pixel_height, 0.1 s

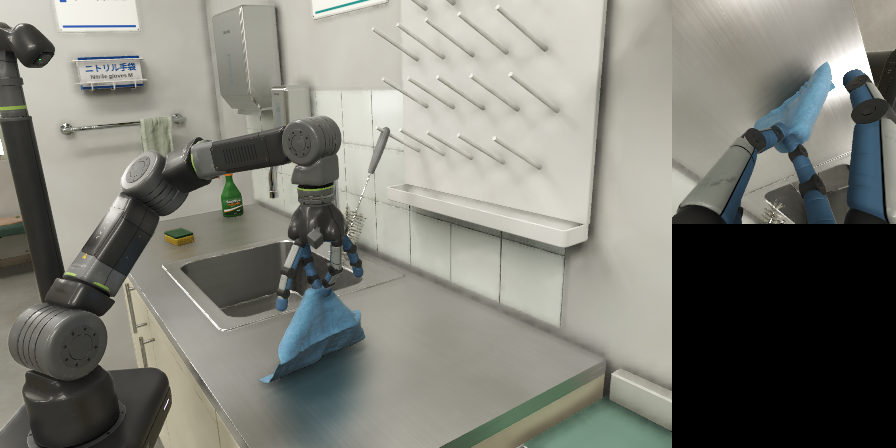R -44 351 838, 0 100 0, -70 0 71, 0, tips 0 -6 149, 89 0 145, 0 9 150, -89 0 145. Camera 518, -2 28 96, 100 6 0

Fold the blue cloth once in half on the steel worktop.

R322286167t500516491i500500500m500477487r499500500
